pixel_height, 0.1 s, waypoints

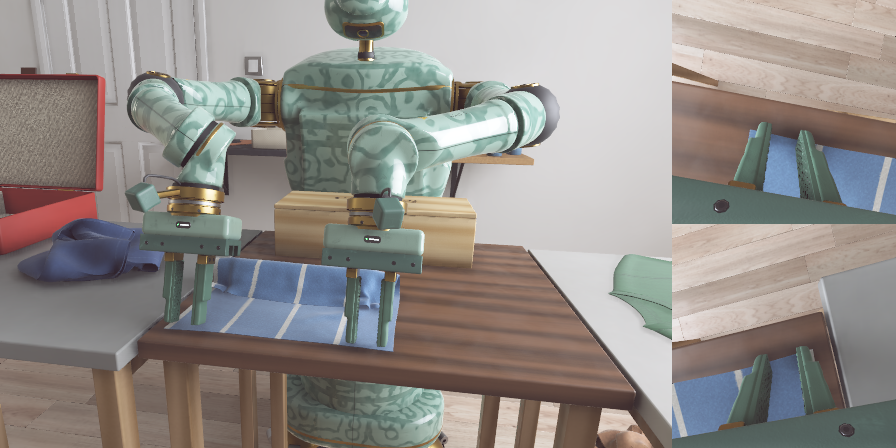R -180 251 512, -5 95 -31, -98 0 18, 24. L 39 253 472, -7 95 -30, -98 -1 19, 24. Base. Camera 272, 0 26 97, 100 -2 0

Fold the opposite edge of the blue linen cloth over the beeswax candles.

R185314018 L368335016 B500500500
